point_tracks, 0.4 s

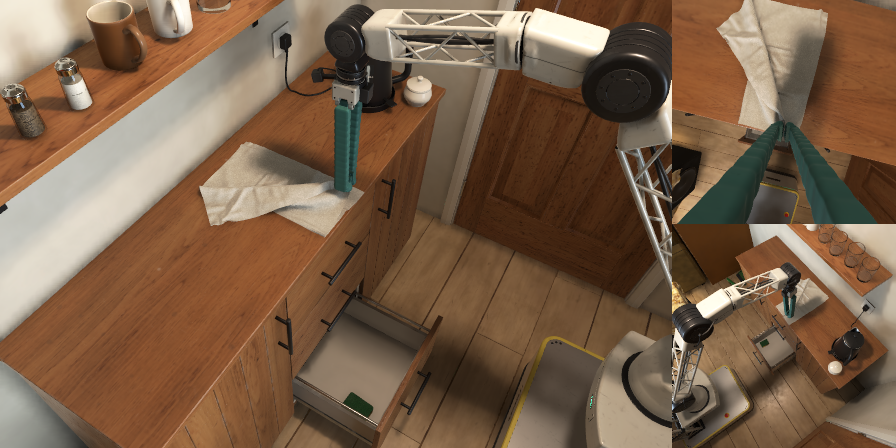R 24 -117 1415, -2 66 75, 40 -68 61, 2. Camera 1822, 3 -65 -76
0: (346.1, 142.5, 1.325)
1: (342.7, 180.7, 1.408)
2: (345.9, 175.4, 1.422)

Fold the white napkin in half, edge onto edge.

0: (354.5, 144.1, 1.376)
1: (350.3, 180.9, 1.459)
2: (353.7, 174.9, 1.475)
